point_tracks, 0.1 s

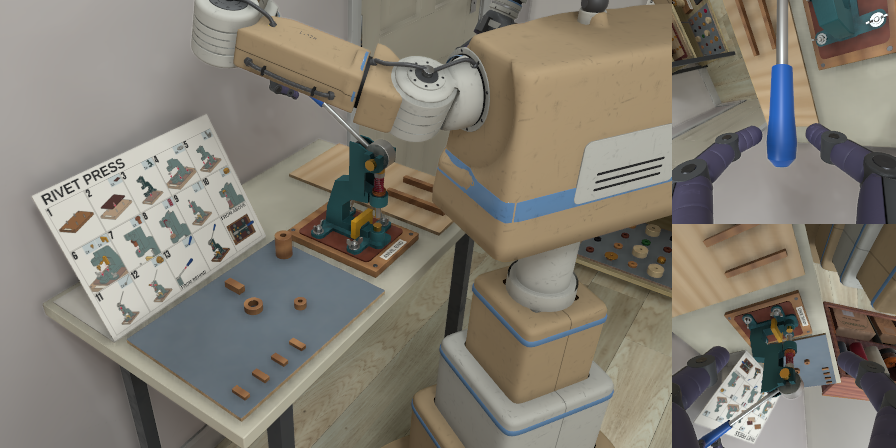R 275 -289 1376, -38 87 31, 52 48 -71, 89, tips 0 -53 146, 0 53 146. L -67 -283 1347, 35 49 80, -69 71 -13, 35, tips 0 26 146, 0 -26 147. Base. Camera 853, 0 -83 -56
0: (494.8, 26.8, 1.339)
1: (451.2, 74.4, 1.415)
2: (486.2, 91.7, 1.337)
3: (0.000, -0.053, 0.146)
4: (0.000, 0.053, 0.146)
10: (276.6, 41.2, 1.251)
11: (292.3, 92.4, 1.343)
12: (311.4, 73.6, 1.350)
13: (0.000, 0.026, 0.146)
14: (0.000, -0.026, 0.147)
base: (0.000, 0.000, 0.000)

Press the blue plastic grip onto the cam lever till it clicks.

0: (494.7, 26.9, 1.339)
1: (451.1, 74.4, 1.415)
2: (486.2, 91.8, 1.337)
10: (276.6, 41.2, 1.251)
11: (292.2, 92.5, 1.343)
12: (311.5, 73.5, 1.350)
13: (0.000, 0.027, 0.146)
